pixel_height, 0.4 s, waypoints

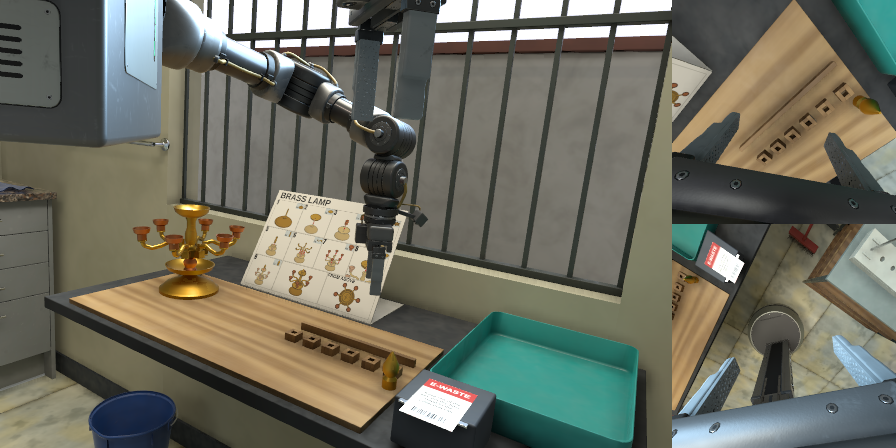R 38 -29 426, 0 100 0, 23 0 -97, 110. L 99 279 935, 0 100 0, 0 0 -100, 100. Camera 437, 1 18 98, 100 -8 0

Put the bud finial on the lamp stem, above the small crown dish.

R381105466500500500500 L390308133500586499500
